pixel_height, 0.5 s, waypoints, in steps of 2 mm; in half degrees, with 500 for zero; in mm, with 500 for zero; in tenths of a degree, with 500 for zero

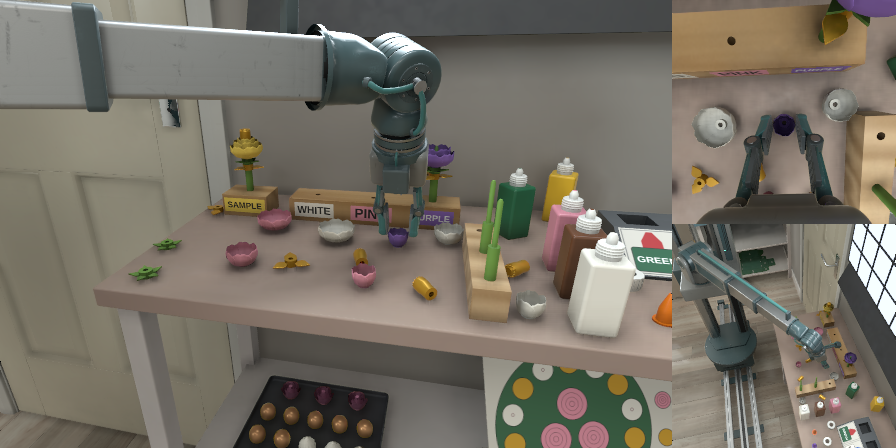R 89 241 586, 8 94 33, 97 0 -23, 30. Base. Camera 1077, -1 38 92, 100 1 0

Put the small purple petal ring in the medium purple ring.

R398220420500500500490 B500500500
